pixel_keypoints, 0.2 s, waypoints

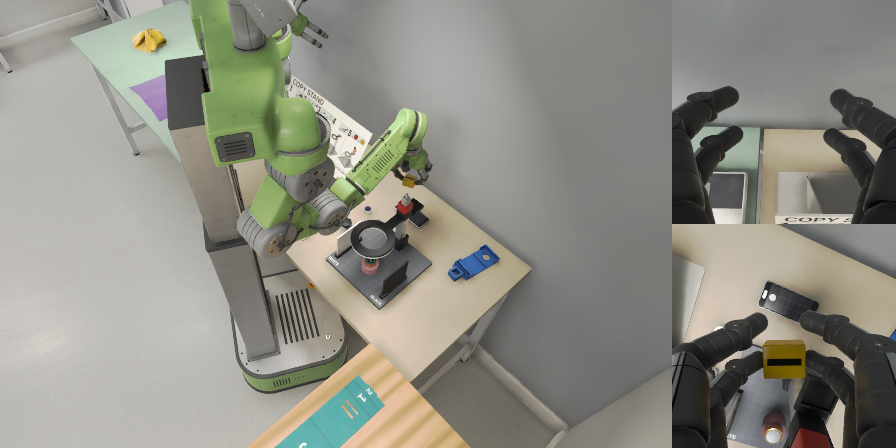R 231 -151 1363, 17 39 91, 89 32 -31, 24, tips 18 -20 146, 18 20 147, -18 23 147, -18 -23 147. L -76 -654 1551, 56 6 83, 64 60 -47, 71, tips 18 43 147, 18 -43 146, -18 -44 147, -18 43 146. Base. Camera 1203, 0 -62 -79

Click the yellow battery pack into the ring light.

R575406483569431486585441480t500500500i500500500m500478492r500522492 L455195500486227498468209501t500500500i500500500m500500500r500500500 B500500500
